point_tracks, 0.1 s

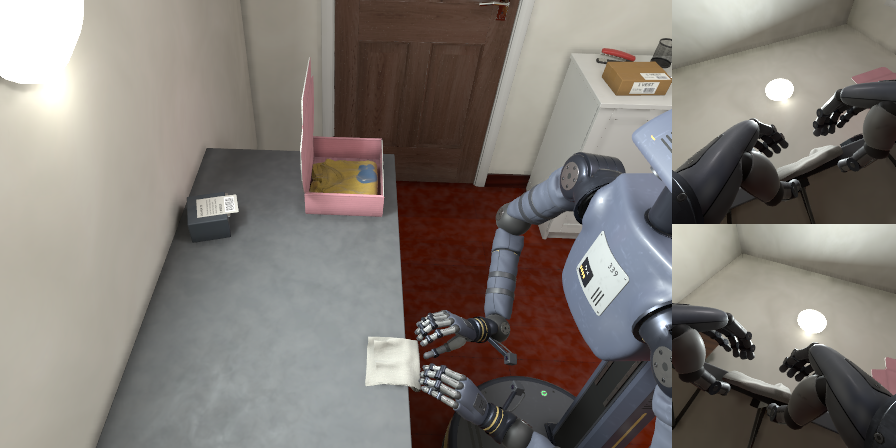R 217 293 1236, -89 45 -12, -26 -69 -67, 50, tips 15 14 124, 21 79 126, 4 79 126, -13 79 122, -28 81 110. L 213 350 1177, -85 -16 50, 26 70 67, 49, tips 15 -15 124, 21 -79 125, 4 -79 125, -13 -80 122, -28 -82 110. Base. Camera 1879, 1 -71 -70
0: (469.2, 322.4, 1.250)
1: (428.1, 353.7, 1.259)
2: (423.9, 338.1, 1.212)
3: (0.015, 0.014, 0.124)
4: (0.021, 0.079, 0.126)
5: (0.004, 0.079, 0.126)
6: (-0.013, 0.079, 0.122)
7: (-0.028, 0.081, 0.110)
10: (481.2, 395.0, 1.117)
11: (431.0, 384.9, 1.200)
12: (426.6, 369.7, 1.154)
13: (0.015, -0.015, 0.124)
14: (0.021, -0.079, 0.125)
15: (0.004, -0.079, 0.125)
16: (-0.013, -0.080, 0.122)
17: (-0.028, -0.082, 0.110)
base: (0.000, 0.000, 0.000)

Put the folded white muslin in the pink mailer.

0: (467.4, 322.8, 1.251)
1: (426.3, 354.1, 1.261)
2: (422.0, 338.5, 1.213)
5: (0.004, 0.079, 0.125)
7: (-0.028, 0.081, 0.109)
10: (479.4, 395.3, 1.118)
11: (429.4, 385.3, 1.201)
12: (424.9, 370.1, 1.155)
14: (0.021, -0.078, 0.125)
16: (-0.013, -0.079, 0.122)
17: (-0.028, -0.081, 0.110)
